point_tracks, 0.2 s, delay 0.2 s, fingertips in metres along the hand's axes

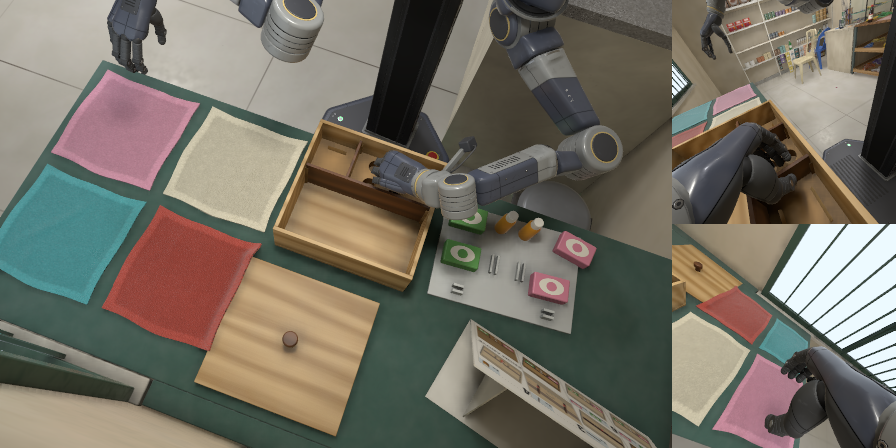R -367 -339 1056, -7 35 93, -40 85 -35, 62, tips 15 8 125, 21 85 125, 4 86 125, -12 86 122, -28 89 109. L 136 -119 1172, 3 1 100, 86 51 -3, 19, tips 15 -30 124, 21 -64 125, 4 -64 125, -13 -65 121, -27 -67 109. Base. Camera 1130, 7 -36 -93
0: (132.7, 7.9, 0.944)
1: (160.8, 37.2, 1.070)
2: (139.0, 67.6, 1.042)
3 thumb: (0.015, 0.008, 0.125)
4 index: (0.021, 0.085, 0.125)
5 middle: (0.004, 0.086, 0.125)
6 ring: (-0.012, 0.086, 0.122)
7 little: (-0.028, 0.089, 0.109)
10: (402.1, 162.4, 1.052)
11: (404.4, 173.3, 1.171)
12: (389.2, 164.4, 1.172)
13 thumb: (0.015, -0.030, 0.124)
14 index: (0.021, -0.064, 0.125)
15 middle: (0.004, -0.064, 0.125)
16 ring: (-0.013, -0.065, 0.121)
17 little: (-0.027, -0.067, 0.109)
base: (0.000, 0.000, 0.000)

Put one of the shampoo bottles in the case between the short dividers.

0: (132.7, 7.9, 0.944)
1: (160.9, 37.0, 1.070)
2: (138.9, 67.6, 1.042)
4 index: (0.021, 0.085, 0.126)
7 little: (-0.028, 0.090, 0.109)
10: (418.2, 153.6, 1.001)
11: (418.9, 167.8, 1.120)
12: (400.9, 158.2, 1.121)
13 thumb: (0.015, -0.028, 0.124)
14 index: (0.021, -0.066, 0.125)
15 middle: (0.004, -0.066, 0.125)
16 ring: (-0.013, -0.067, 0.121)
17 little: (-0.027, -0.069, 0.109)
